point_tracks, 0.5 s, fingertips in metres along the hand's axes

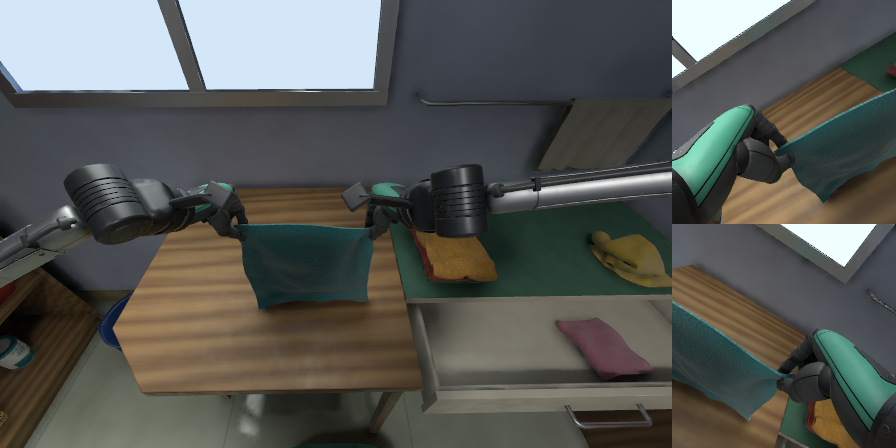R 62 13 485, -21 61 76, -8 -79 61, 0, tips 10 41 124, 17 52 126, 6 45 63, -10 43 56, -22 42 51. L -169 13 482, 21 60 77, -3 79 -61, 0, tips 16 -39 123, 17 -52 124, 6 -45 63, -10 -43 56, -22 -42 51. Base. Head 0 41. Camera 1375, 0 -71 -70
0: (394.5, 181.9, 0.393)
1: (370.1, 234.8, 0.479)
2: (368.4, 225.9, 0.491)
3 thumb: (0.010, 0.041, 0.124)
4 index: (0.017, 0.052, 0.126)
5 middle: (0.006, 0.045, 0.063)
6 ring: (-0.010, 0.043, 0.056)
7 little: (-0.022, 0.042, 0.051)
10: (201.2, 182.2, 0.389)
11: (239.6, 234.8, 0.476)
12: (242.2, 225.8, 0.488)
13 thumb: (0.016, -0.039, 0.123)
14 index: (0.017, -0.052, 0.124)
15 middle: (0.006, -0.045, 0.063)
16 ring: (-0.010, -0.043, 0.056)
17 little: (-0.022, -0.042, 0.051)
base: (0.000, 0.000, 0.000)
head: (-0.001, 0.720)

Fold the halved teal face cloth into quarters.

0: (385.2, 181.3, 0.439)
1: (364.4, 229.7, 0.524)
2: (362.9, 221.6, 0.536)
3 thumb: (0.020, 0.078, 0.104)
4 index: (0.025, 0.015, 0.104)
5 middle: (0.006, 0.045, 0.062)
10: (212.1, 181.7, 0.435)
11: (245.3, 229.7, 0.522)
12: (247.6, 221.6, 0.534)
13 thumb: (0.019, -0.072, 0.106)
14 index: (0.023, -0.022, 0.107)
17 little: (-0.021, -0.041, 0.051)
